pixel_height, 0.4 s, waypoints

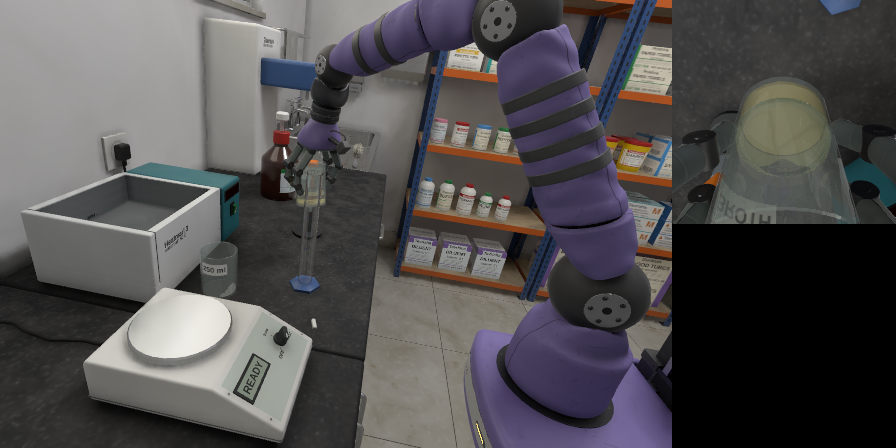R -29 262 785, -12 98 14, -77 0 -64, 56, tips 19 -36 146, 18 36 146, -18 31 146, -18 -33 146. Camera 448, 5 41 91, 99 -11 0

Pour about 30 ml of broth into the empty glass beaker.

R279175217484518489485t499521495i500470492m500471491r500529491
